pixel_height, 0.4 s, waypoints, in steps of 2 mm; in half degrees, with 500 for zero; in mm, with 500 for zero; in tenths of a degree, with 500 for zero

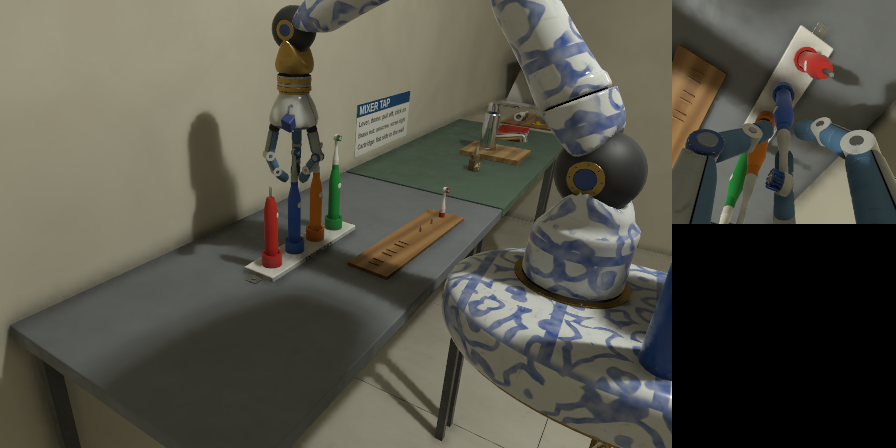R -68 300 887, 0 100 0, -85 0 52, 24, tips 0 -20 146, 17 10 146, -18 10 146. Base. Camera 1274, 1 41 91, 100 -4 0

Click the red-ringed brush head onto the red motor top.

R294163496500500500505t500497500i503502500m499501500 B500500500
